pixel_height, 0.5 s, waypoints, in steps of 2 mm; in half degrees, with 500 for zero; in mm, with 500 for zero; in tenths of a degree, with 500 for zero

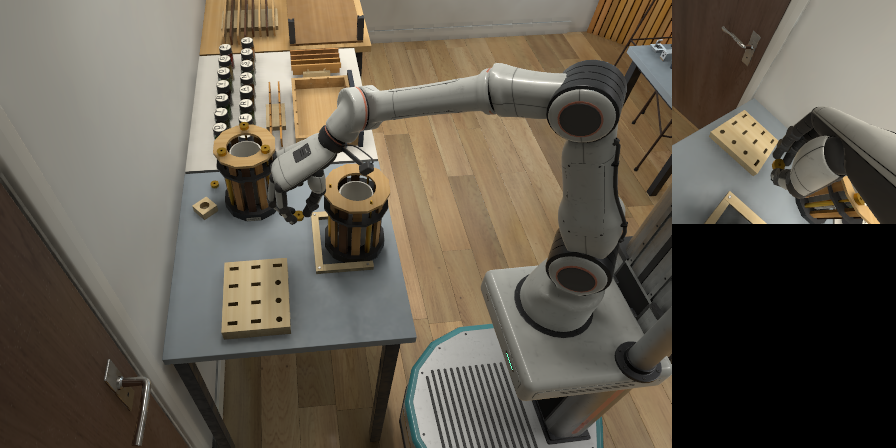R -84 904 781, -4 100 1, -97 -3 -26, 14, tips 21 46 177, 34 82 179, 9 81 178, -15 61 79, -31 59 72. Base. Camera 1950, 0 77 64, 100 0 0

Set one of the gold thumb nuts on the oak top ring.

R347193540499466498486t501514497i498491497m500496498r500500500l501500500 B500500500
